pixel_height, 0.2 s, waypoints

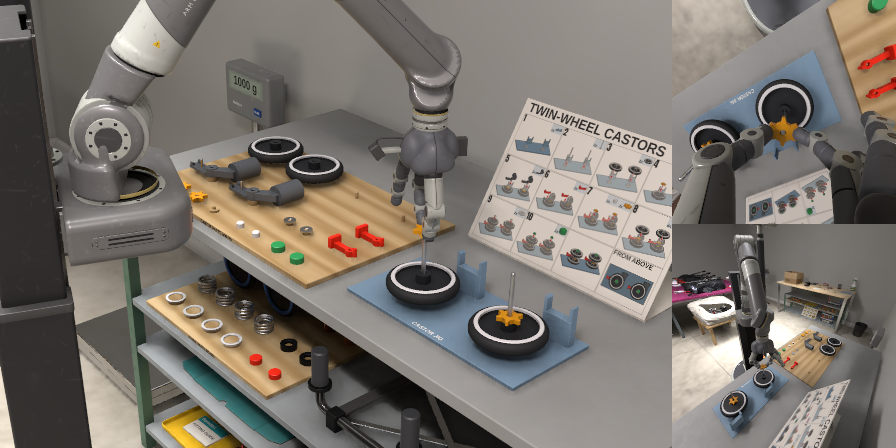R 157 747 1518, 0 100 -2, -14 2 99, 26, tips 0 -27 176, 30 106 171, 0 22 178, -30 107 171. Base. Camera 907, 0 44 90, 100 0 0

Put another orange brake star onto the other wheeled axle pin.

R424234135500500500485t500504499i500500500m500494498r500500500 B500500500
